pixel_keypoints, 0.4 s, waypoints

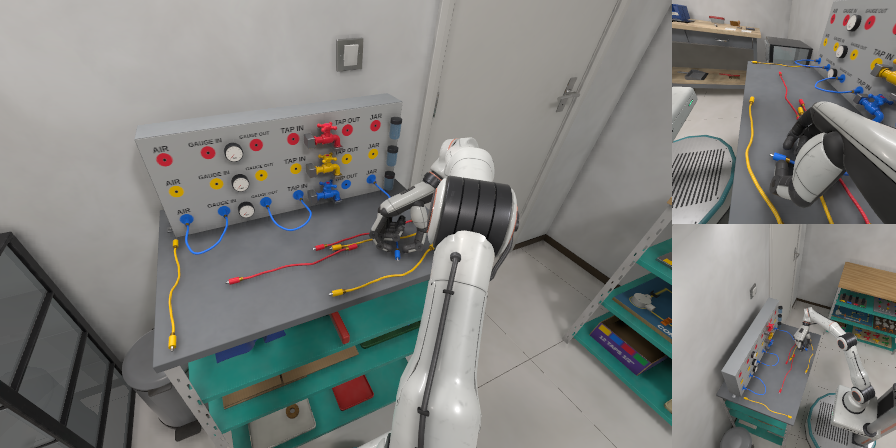R 160 77 830, -5 98 22, -100 -7 7, 11, tips 25 44 154, 25 89 157, 9 62 106, -14 57 94, -30 55 85. Base. Head -23 38. Camera 586, 0 -78 -62

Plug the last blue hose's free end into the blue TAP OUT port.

R563481511565549510553547510t500500500i500500500m500500500r500500500l500500500 B500500500
